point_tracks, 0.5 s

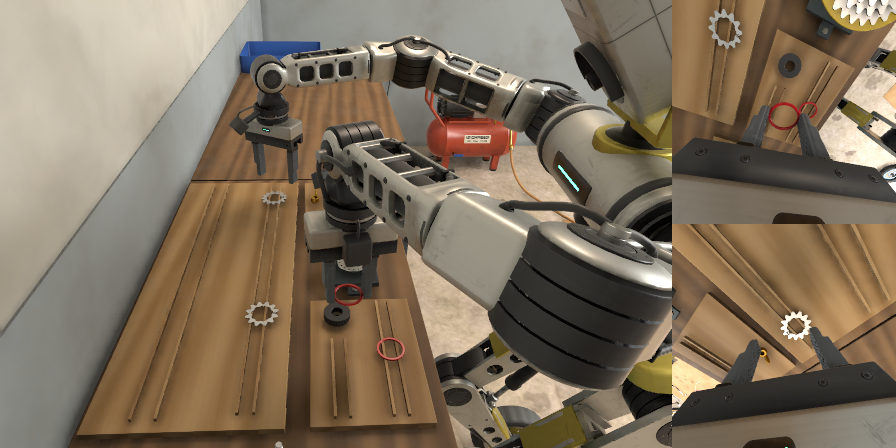R -127 -110 969, 0 83 56, -89 -26 38, 69. L 17 91 623, -1 83 56, 98 -11 18, 41. Base. Camera 554, 1 -82 -57
0: (271.5, 118.3, 0.901)
1: (293.7, 176.5, 0.952)
2: (258.7, 167.4, 0.986)
10: (350.2, 216.0, 0.555)
11: (368.6, 285.9, 0.628)
12: (325.6, 291.8, 0.617)
base: (0.000, 0.000, 0.000)

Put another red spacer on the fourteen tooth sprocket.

0: (266.3, 123.8, 0.926)
1: (287.9, 180.2, 0.977)
2: (254.0, 171.0, 1.011)
10: (355.8, 145.4, 0.614)
11: (368.9, 217.0, 0.687)
12: (336.0, 220.6, 0.678)
